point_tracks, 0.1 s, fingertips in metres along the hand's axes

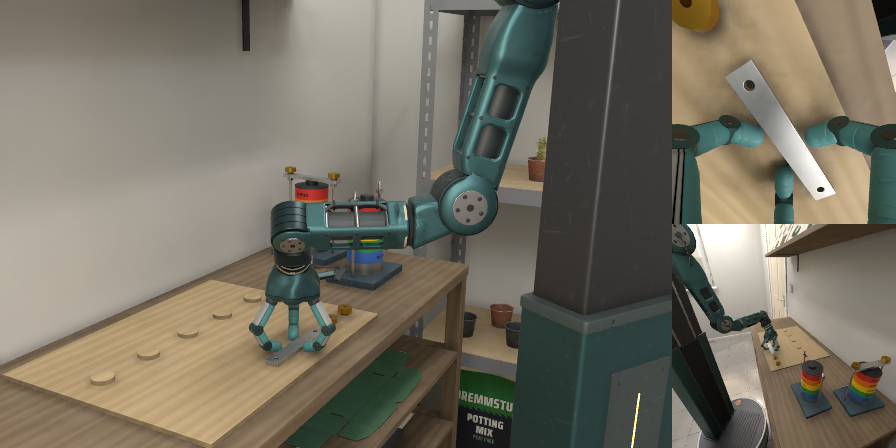R -73 211 1193, -2 97 25, 4 25 -97, 43, tips 0 -30 136, 26 15 136, -26 15 136. Base. Camera 509, 2 -97 -25
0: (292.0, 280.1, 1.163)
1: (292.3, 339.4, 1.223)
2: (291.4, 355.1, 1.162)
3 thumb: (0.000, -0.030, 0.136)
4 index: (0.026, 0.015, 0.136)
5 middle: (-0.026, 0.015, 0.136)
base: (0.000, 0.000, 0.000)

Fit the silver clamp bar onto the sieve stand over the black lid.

0: (292.0, 280.0, 1.163)
1: (292.1, 341.9, 1.213)
2: (291.5, 352.3, 1.172)
3 thumb: (0.000, -0.019, 0.136)
4 index: (0.016, 0.009, 0.136)
5 middle: (-0.016, 0.009, 0.136)
